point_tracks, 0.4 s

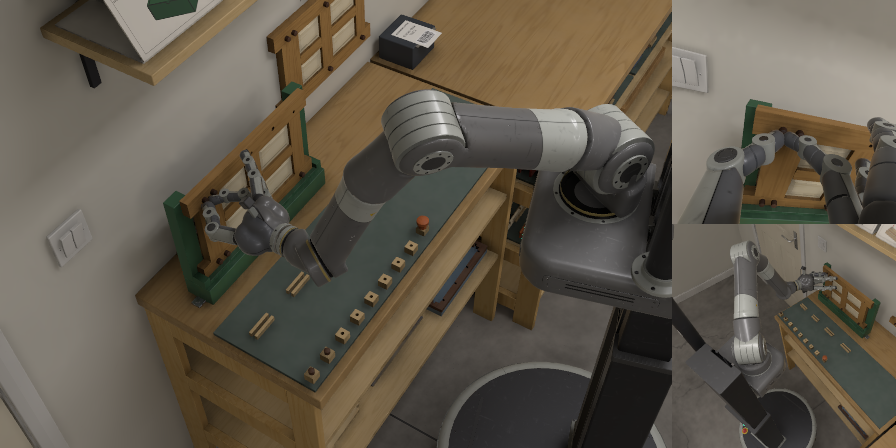R -237 -37 1708, -76 -35 54, 59 -73 35, 0, tips 0 -11 175, 30 111 167, 0 8 178, -30 111 168. Base. Camera 1505, -5 -66 -75
0: (257.8, 225.9, 1.643)
1: (210.7, 207.9, 1.705)
2: (217.2, 200.5, 1.712)
3: (0.000, -0.011, 0.175)
4: (0.030, 0.111, 0.167)
5: (0.000, 0.008, 0.178)
6: (-0.030, 0.111, 0.168)
base: (0.000, 0.000, 0.000)

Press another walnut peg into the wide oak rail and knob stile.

0: (278.4, 228.3, 1.621)
1: (226.0, 222.2, 1.682)
2: (238.2, 206.4, 1.699)
3: (0.000, -0.025, 0.176)
4: (0.030, 0.121, 0.160)
5: (0.000, 0.022, 0.178)
6: (-0.030, 0.121, 0.161)
base: (0.000, 0.000, -0.001)
